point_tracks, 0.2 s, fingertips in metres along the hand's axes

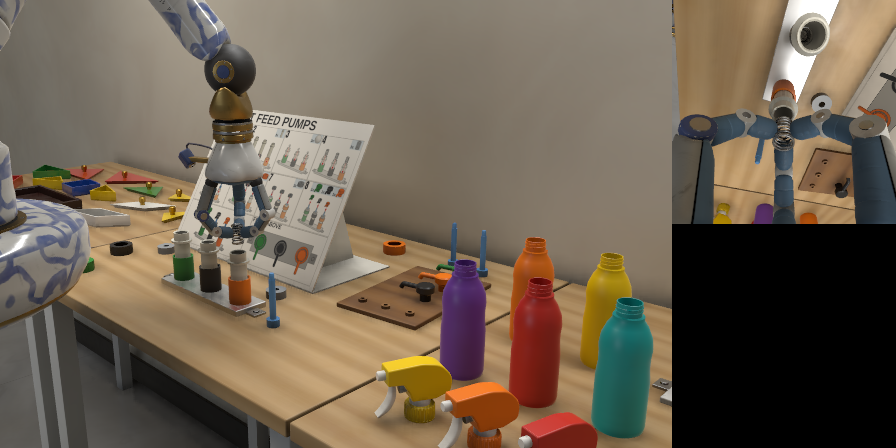R -151 19 1123, 1 96 27, 85 -15 51, 14, tips 0 -16 131, 13 8 131, -13 7 131. Base. Camera 435, -1 -96 -27
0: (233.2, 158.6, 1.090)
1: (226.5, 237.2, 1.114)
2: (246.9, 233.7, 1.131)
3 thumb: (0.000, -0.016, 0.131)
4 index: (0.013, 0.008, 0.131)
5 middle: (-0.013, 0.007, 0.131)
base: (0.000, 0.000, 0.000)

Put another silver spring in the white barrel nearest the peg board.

0: (233.0, 168.6, 1.093)
1: (231.1, 245.9, 1.121)
2: (243.0, 243.6, 1.131)
3 thumb: (0.000, -0.013, 0.130)
4 index: (0.009, 0.005, 0.129)
5 middle: (-0.009, 0.005, 0.129)
